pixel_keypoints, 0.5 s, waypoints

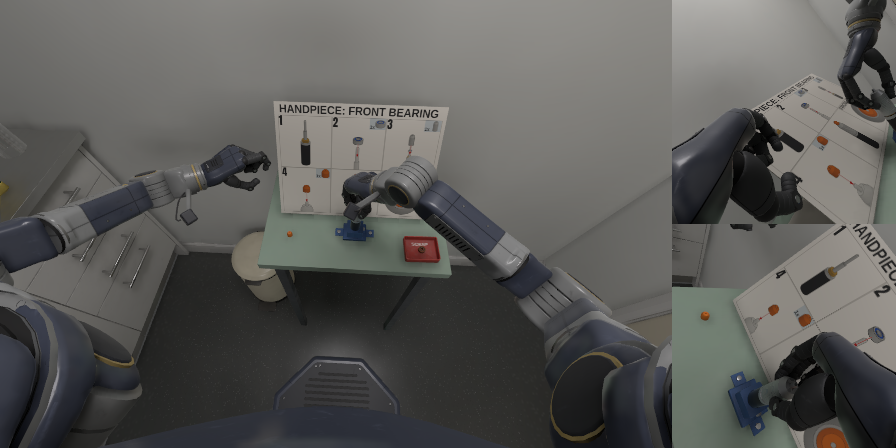R 50 -34 696, 0 53 85, -56 -71 44, 19, tips 14 30 124, 21 63 125, 5 64 124, -12 60 122, -27 61 109. L -176 -121 696, 62 7 78, -62 66 43, 16, tips 18 -25 107, 17 -69 108, 6 -44 74, -10 -40 66, -21 -39 60. Base. Head 3 58. Camera 693, 0 -52 -85

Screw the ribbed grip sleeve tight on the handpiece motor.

R522427504517481509521471500t502516496i499491498m500496499l500500500 L382408501423436503433415498t500500500i500500500m500500500r500500500l499500500 B500500500
